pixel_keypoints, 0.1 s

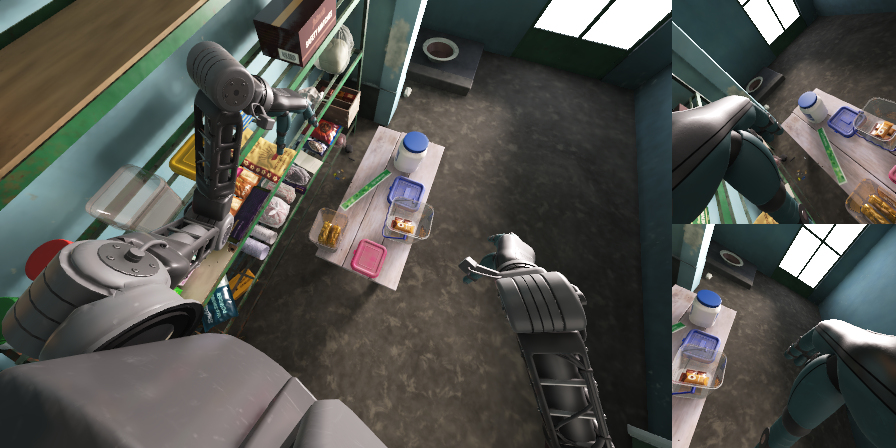R 329 80 506, 5 32 95, 65 -73 21, 96, tips 15 -12 123, 21 106 124, 4 106 125, -13 107 122. L -95 -217 550, 0 36 93, -66 70 -27, 96, tips 15 12 123, 21 -106 124, 4 -106 125, -13 -107 122. Base. Head 41 69. Camera 1783, 0 -36 -93

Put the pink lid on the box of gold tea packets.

R680535512t500500500i500500500r500500500 L451304511 B500500500
